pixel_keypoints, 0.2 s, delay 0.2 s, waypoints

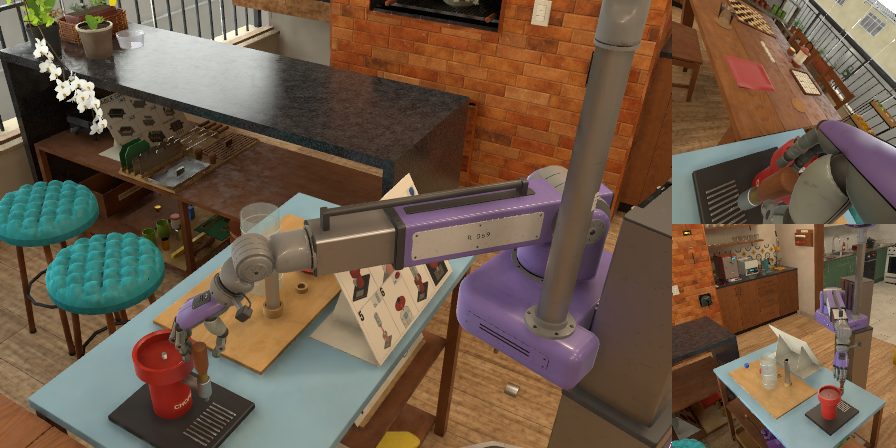R -251 239 1239, 1 84 55, -100 5 -5, 38, tips 16 21 121, 21 75 123, 4 74 123, -12 74 120, -28 75 108. Base. Camera 1096, 1 -84 -54

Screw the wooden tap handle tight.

R358613501378673516352701485t500500500i500500500m500500500r500500500l500500500 B501500500
